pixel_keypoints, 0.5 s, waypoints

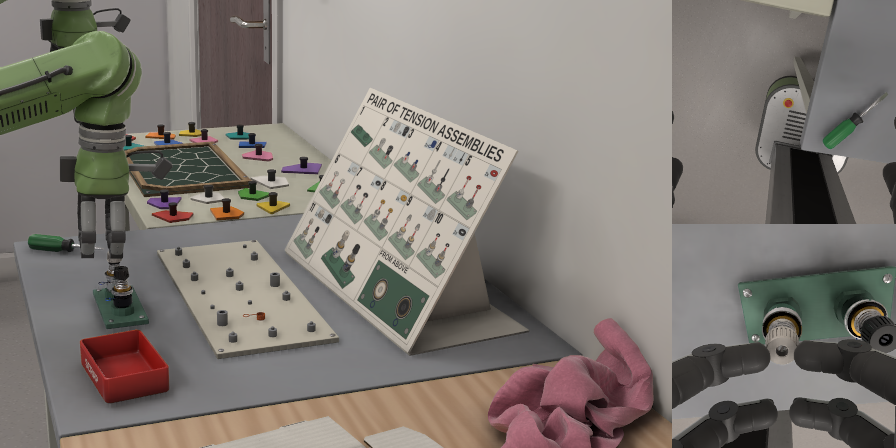R -315 42 1461, -8 95 30, 26 32 -91, 12, tips 18 -15 131, 18 13 131, -18 10 131, -18 -12 130. L -407 -189 1721, -2 95 32, 48 29 -83, 126, tips 18 74 147, 18 -74 147, -18 -74 147, -18 74 147. Base. Camera 587, 2 -95 -32

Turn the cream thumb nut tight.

R267417501266540501264550503t500501500i500498499m500494500r500505500 L238206500 B500500500
